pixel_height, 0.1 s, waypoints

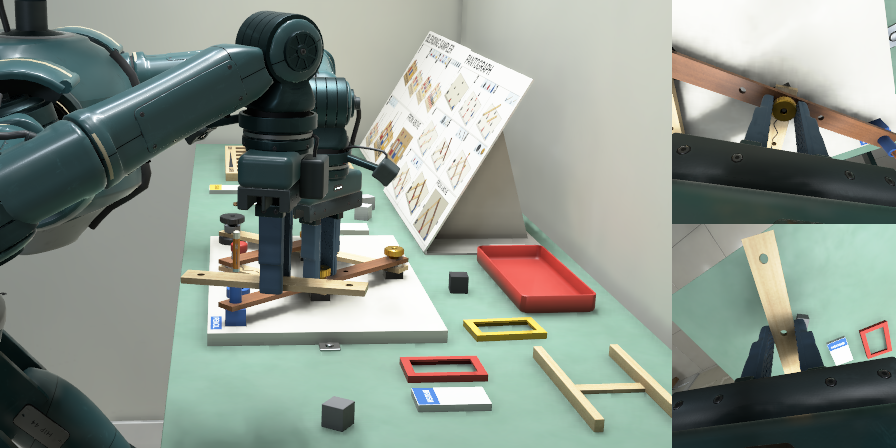R -49 303 990, -1 100 -1, 16 1 99, 24. L -11 402 1349, -1 100 0, -58 0 -81, 25. Base. Camera 442, 1 25 97, 100 -2 0

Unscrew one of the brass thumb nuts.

R275274139500498500495 L320266040500419500487 B500500500
